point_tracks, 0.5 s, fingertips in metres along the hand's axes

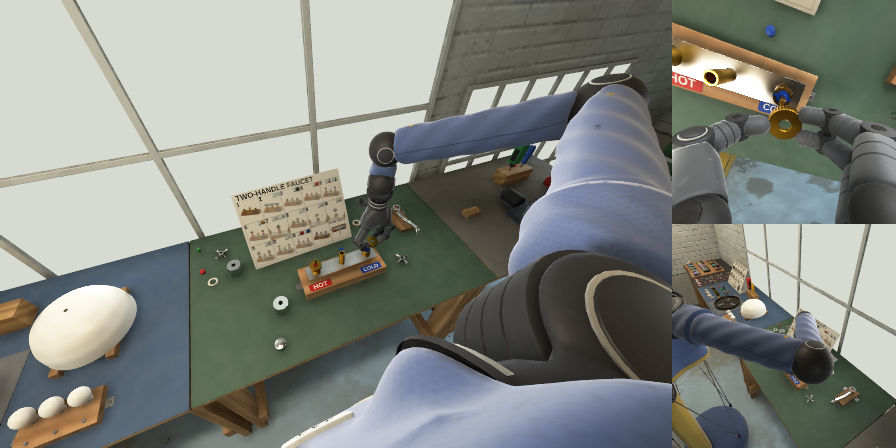R 128 66 912, 0 70 71, 79 -43 42, 31, tips 0 -28 158, 15 26 160, -15 25 160. Base. Camera 846, 0 -70 -71
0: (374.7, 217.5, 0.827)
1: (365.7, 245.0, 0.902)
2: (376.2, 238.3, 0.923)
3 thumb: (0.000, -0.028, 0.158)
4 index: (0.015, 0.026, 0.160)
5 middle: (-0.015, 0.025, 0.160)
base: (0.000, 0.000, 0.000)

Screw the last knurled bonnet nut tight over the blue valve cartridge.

0: (369.4, 216.2, 0.839)
1: (362.5, 242.5, 0.917)
2: (369.9, 237.9, 0.932)
3 thumb: (0.000, -0.020, 0.155)
4 index: (0.015, 0.018, 0.157)
5 middle: (-0.015, 0.017, 0.157)
